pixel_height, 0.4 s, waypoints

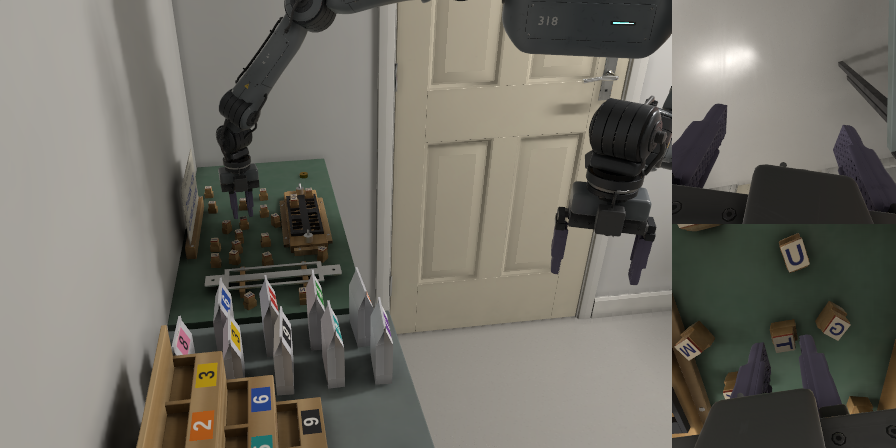R -260 726 1389, 0 100 0, -97 0 -25, 28. L 360 482 726, 0 100 0, -95 0 30, 94. Base. Camera 773, -1 48 87, 100 2 0

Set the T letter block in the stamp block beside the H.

R242214037500500500500 L594267291 B500500500
